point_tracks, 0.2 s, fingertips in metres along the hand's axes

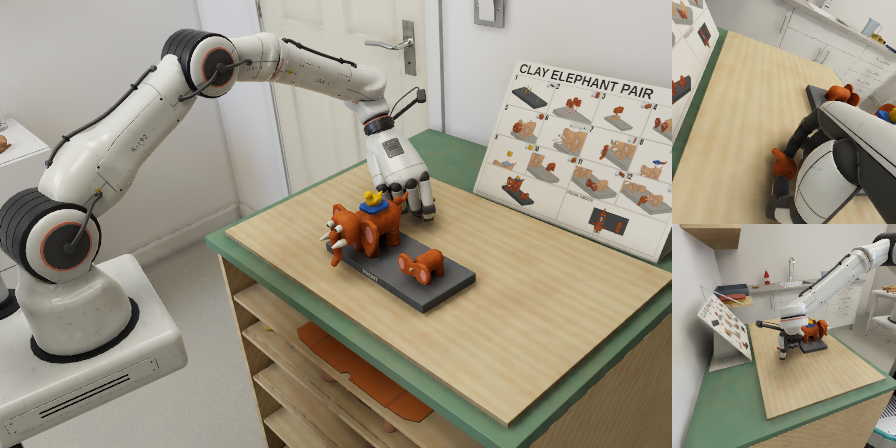R 181 -21 1378, 28 80 53, 23 48 -85, 13, tips 24 41 154, 25 90 156, 9 62 96, -14 57 85, -30 58 77. Base. Camera 730, -11 -85 -52
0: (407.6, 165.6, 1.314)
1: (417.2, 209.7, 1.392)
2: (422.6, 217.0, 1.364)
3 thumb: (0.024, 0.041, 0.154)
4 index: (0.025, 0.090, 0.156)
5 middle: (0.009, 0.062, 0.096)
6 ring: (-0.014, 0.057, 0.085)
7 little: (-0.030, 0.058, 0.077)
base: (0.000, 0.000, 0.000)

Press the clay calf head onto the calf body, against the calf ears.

0: (407.1, 165.6, 1.315)
1: (417.8, 211.0, 1.387)
2: (421.1, 215.5, 1.370)
3 thumb: (0.026, 0.059, 0.148)
4 index: (0.028, 0.073, 0.148)
5 middle: (0.009, 0.062, 0.092)
6 ring: (-0.015, 0.058, 0.081)
7 little: (-0.030, 0.059, 0.074)
